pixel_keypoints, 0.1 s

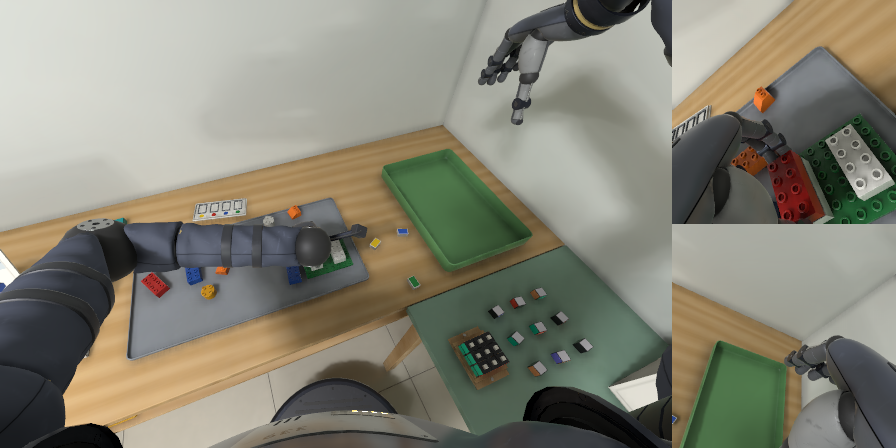R 266 -207 440, 0 59 81, -7 -80 59, 96, tips 15 -12 123, 21 106 124, 4 106 125, -13 107 122, -28 104 102. L -60 71 708, 2 59 81, 32 76 -56, 58, tips 15 -10 124, 23 -83 125, 6 -83 125, -10 -43 55, -22 -42 50. Camera 665, 0 -59 -81

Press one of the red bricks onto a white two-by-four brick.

R709169501680338501649281501 L471502510479557515473528502t501469494i499516498m500514497r500500500l501501501
